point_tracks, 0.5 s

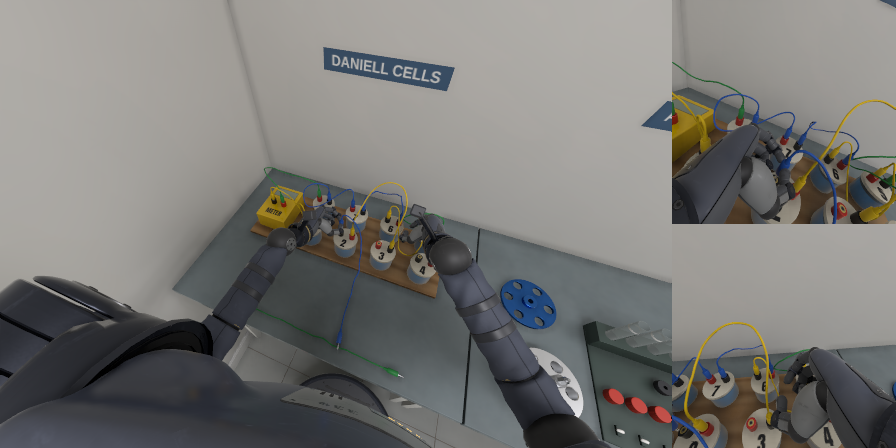R 195 18 692, -43 14 89, 69 -58 43, 9, tips 18 30 107, 18 64 108, 6 44 74, -10 40 66, -21 39 60. L 22 0 772, 83 24 50, 13 79 -60, 2, tips 17 -34 106, 18 -58 107, 7 -45 65, -10 -42 58, -22 -41 53. Base. Camera 753, 0 -60 -80
0: (441.2, 223.4, 0.585)
1: (402.9, 232.6, 0.686)
2: (408.9, 226.5, 0.698)
3: (0.018, 0.030, 0.107)
4: (0.018, 0.064, 0.108)
5: (0.006, 0.044, 0.074)
6: (-0.010, 0.040, 0.066)
7: (-0.021, 0.039, 0.060)
10: (307.5, 213.0, 0.712)
11: (342.8, 225.9, 0.765)
12: (341.7, 220.1, 0.779)
13: (0.017, -0.034, 0.106)
14: (0.018, -0.058, 0.107)
15: (0.007, -0.045, 0.065)
16: (-0.010, -0.042, 0.058)
17: (-0.022, -0.041, 0.053)
base: (0.000, 0.000, 0.000)

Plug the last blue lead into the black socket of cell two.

0: (441.2, 223.5, 0.585)
1: (402.9, 232.6, 0.686)
2: (408.9, 226.5, 0.698)
3: (0.018, 0.031, 0.106)
10: (307.9, 213.9, 0.720)
11: (343.0, 226.0, 0.773)
12: (342.1, 220.9, 0.785)
13: (0.018, -0.039, 0.104)
14: (0.019, -0.053, 0.105)
15: (0.007, -0.045, 0.063)
16: (-0.010, -0.043, 0.056)
17: (-0.022, -0.041, 0.052)
